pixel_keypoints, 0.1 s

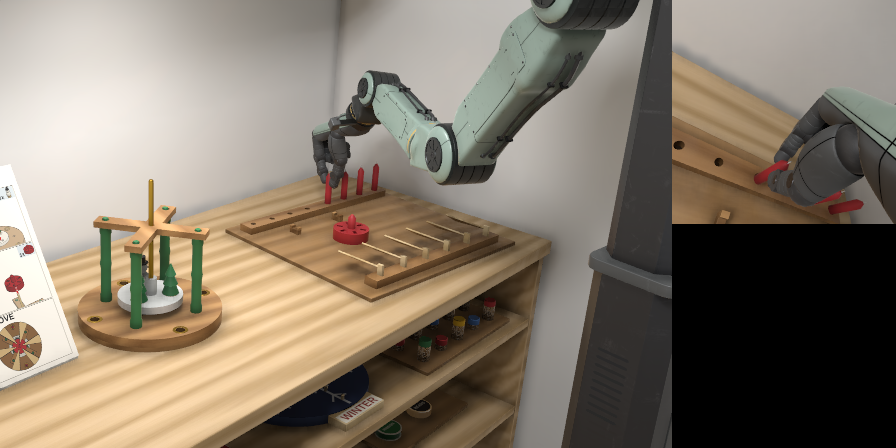R -14 -99 2026, -6 89 44, -57 -39 72, 0, tips 19 41 148, 22 69 150, 8 52 81, -13 49 72. Base. Camera 726, 7 -93 -36

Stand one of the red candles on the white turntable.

R497338497495419498491416496t502510497i501491497m500500497r500501497 B500500500
